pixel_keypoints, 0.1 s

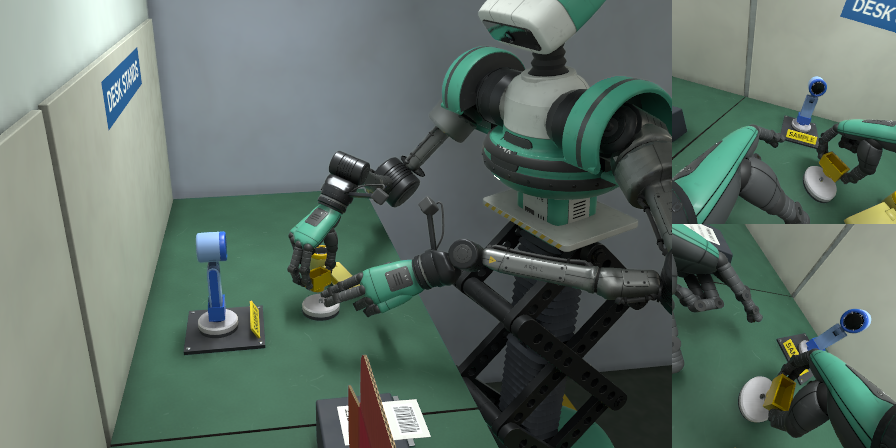R -37 103 1246, 1 91 41, -73 29 -62, 41, tips 15 19 124, 24 75 125, 6 76 125, -10 43 56, -22 42 51. L 35 120 1146, -45 32 83, 83 -18 52, 96, tips 15 11 123, 23 -105 124, 7 -105 125, -10 -40 66, -21 -39 59. Base. Camera 666, -1 -92 -40

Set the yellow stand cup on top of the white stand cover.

R482503497492580494475592501t501515497i498492499m500493498r500500500l501499501 Lt500500500i500500500m500500500r500500500l500500499 B500500500
